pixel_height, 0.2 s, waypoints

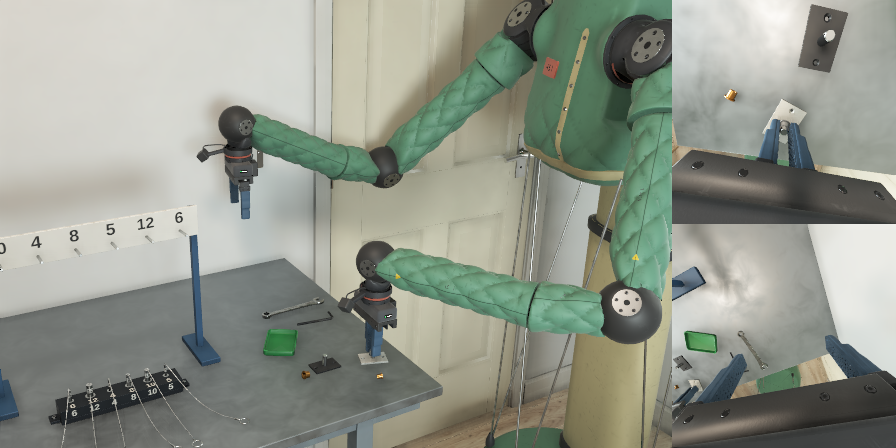R -231 664 1813, 0 100 0, -33 0 94, 110. L 91 874 1487, -1 100 0, -45 0 89, 13. Camera 901, 0 36 93, 100 -1 0

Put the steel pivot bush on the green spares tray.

R239205237500500500500 L372341044500500500496
